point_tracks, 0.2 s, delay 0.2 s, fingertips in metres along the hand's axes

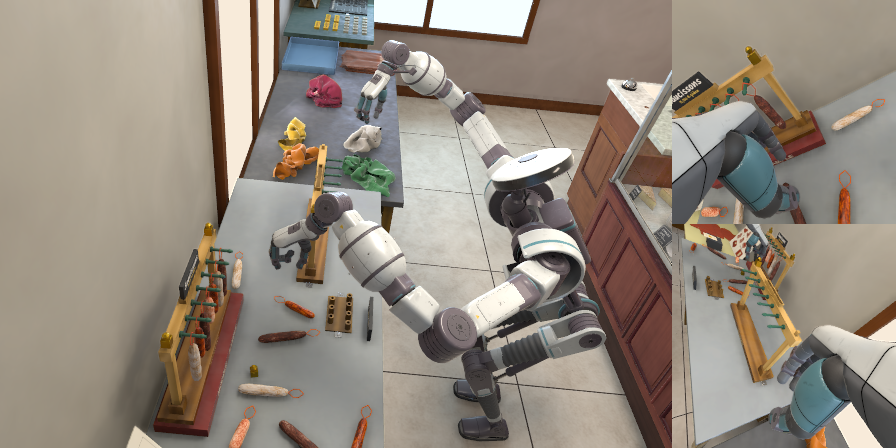R 136 -418 2118, -8 78 62, -74 38 -56, 37, tips 22 29 153, 30 87 155, 6 86 154. L -139 116 1598, -7 78 62, 99 -1 12, 25, tips 22 -26 153, 22 -90 155, 8 -55 93. Base. Camera 1332, 8 -78 -62
0: (373.8, 86.3, 2.043)
1: (375.0, 113.2, 2.134)
2: (364.8, 117.1, 2.102)
3 thumb: (0.022, 0.029, 0.153)
4 index: (0.030, 0.087, 0.155)
5 middle: (0.006, 0.086, 0.154)
10: (288.3, 231.0, 1.524)
11: (295.5, 262.5, 1.601)
12: (279.9, 262.8, 1.596)
13 thumb: (0.022, -0.026, 0.153)
14 index: (0.022, -0.090, 0.155)
15 middle: (0.008, -0.055, 0.093)
base: (0.000, 0.000, 0.000)

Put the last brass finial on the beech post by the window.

0: (373.7, 86.4, 2.043)
1: (375.0, 113.3, 2.134)
2: (364.8, 117.2, 2.102)
10: (276.7, 262.0, 1.490)
11: (284.2, 292.3, 1.568)
12: (268.2, 293.2, 1.561)
14 index: (0.023, -0.090, 0.155)
